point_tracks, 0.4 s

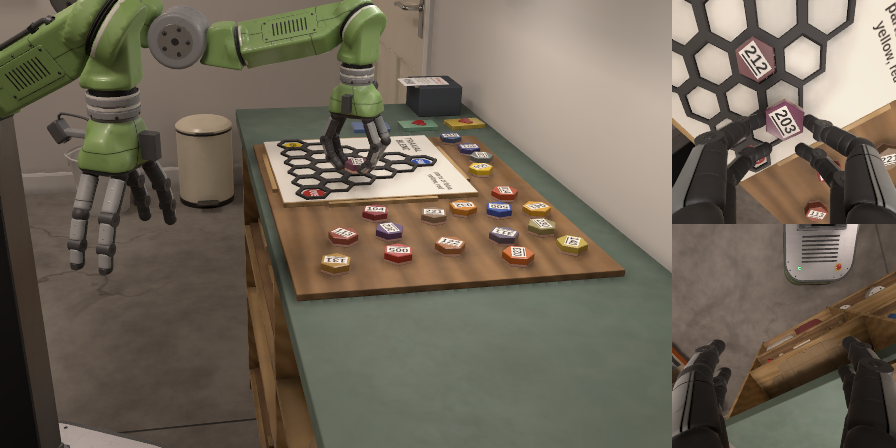R -253 14 973, -2 92 40, 31 -38 87, 126, tips 18 -74 147, 18 74 147, -18 74 147, -18 -74 147. L 33 -112 1467, -2 92 39, 91 18 -37, 38, tips 18 27 146, 18 -27 147, -18 -21 145, -18 21 145. Base. Camera 554, 2 -92 -40
0: (116.3, 139.3, 0.925)
1: (90.8, 259.5, 0.909)
2: (156.0, 212.2, 1.037)
3: (0.018, -0.074, 0.147)
4: (0.018, 0.074, 0.147)
5: (-0.018, 0.074, 0.147)
6: (-0.018, -0.074, 0.147)
10: (355.2, 97.2, 1.420)
11: (367.8, 164.2, 1.456)
12: (338.5, 159.3, 1.478)
13: (0.018, 0.027, 0.146)
14: (0.018, -0.027, 0.147)
15: (-0.018, -0.021, 0.145)
16: (-0.018, 0.021, 0.145)
base: (0.000, 0.000, 0.000)

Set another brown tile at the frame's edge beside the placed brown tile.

0: (116.0, 139.3, 0.925)
1: (90.5, 259.5, 0.909)
2: (155.7, 212.3, 1.037)
10: (357.8, 99.1, 1.438)
11: (367.4, 164.1, 1.479)
12: (345.0, 161.2, 1.492)
13: (0.018, 0.023, 0.146)
14: (0.018, -0.021, 0.146)
